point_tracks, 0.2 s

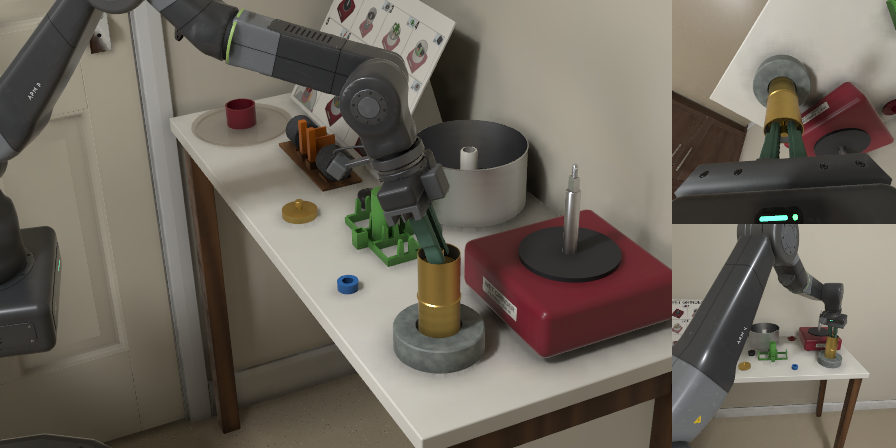R 131 35 1455, 38 86 36, 32 -48 82, 11. Base. Camera 1683, -5 -87 -49
0: (402.8, 169.7, 1.412)
1: (432.8, 256.2, 1.442)
2: (438.5, 244.4, 1.467)
base: (0.000, 0.000, 0.000)

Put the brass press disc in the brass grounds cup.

0: (403.2, 173.3, 1.415)
1: (434.2, 257.5, 1.449)
2: (437.9, 249.8, 1.465)
